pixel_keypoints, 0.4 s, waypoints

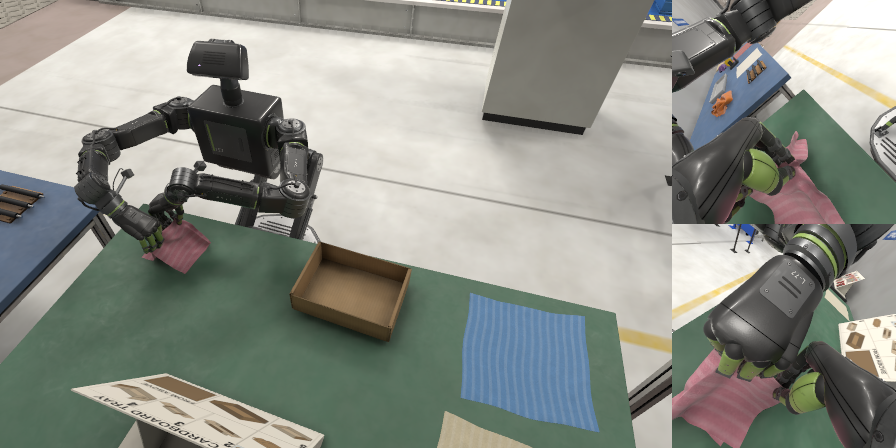R -521 53 1222, 3 68 73, 94 22 -25, 0, tips 15 35 125, 21 50 125, 6 50 126, -12 47 122, -28 49 109. L -491 -12 1284, 1 68 73, 94 24 -23, 0, tips 15 -32 124, 21 -47 124, 4 -47 125, -13 -47 122, -28 -49 109. Base. Camera 1014, -2 -68 -73

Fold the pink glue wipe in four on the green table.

R301472482314515483319517483t506543475i496475486m499488493r500500500l500501500 L322438482339484484332482484t506459479i497522488m501512493r500500500l500500500 B500500500
